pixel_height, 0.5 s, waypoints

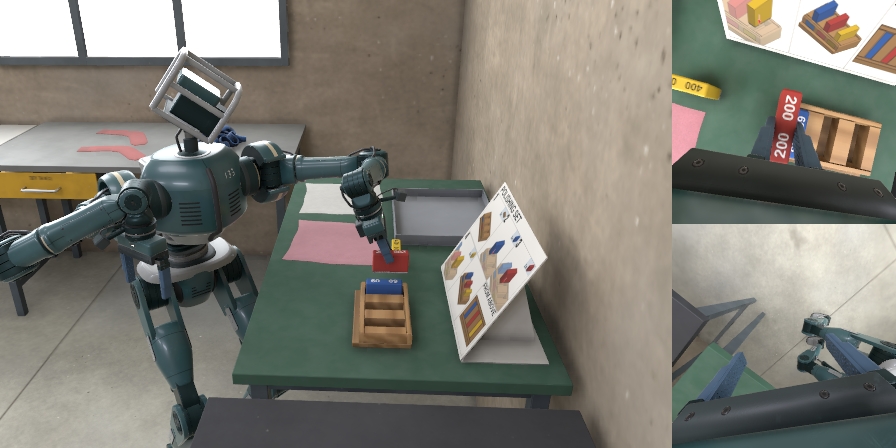R -419 674 1135, -1 100 -1, -82 0 57, 110. L 128 704 1323, 38 92 0, -3 2 -100, 25. Base. Camera 830, 0 42 91, 100 1 0

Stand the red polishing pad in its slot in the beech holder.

R147283156500500500500 L384277116499502500487 B500500500
